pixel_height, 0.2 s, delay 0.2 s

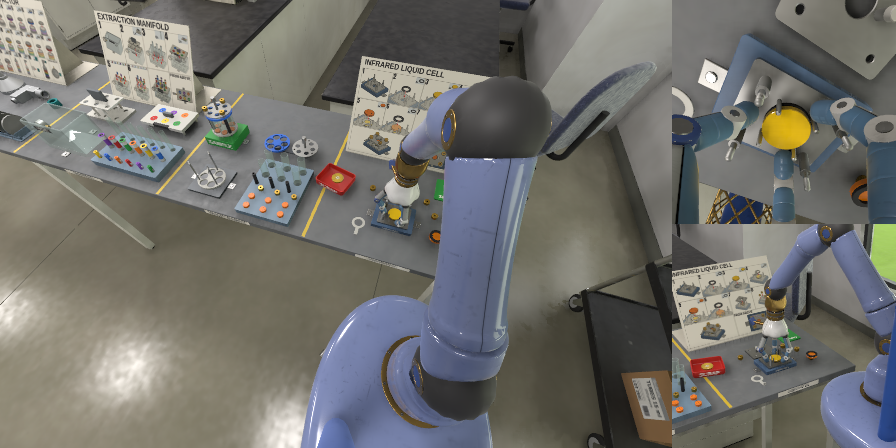R 177 667 455, -1 100 0, 95 1 -32, 48, tips 0 -31 146, 28 16 147, -28 16 146. Base. Camera 702, 0 85 53, 100 0 0

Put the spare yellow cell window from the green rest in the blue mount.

R394211039500500500505t500499500i503502500m499500500 B500500500
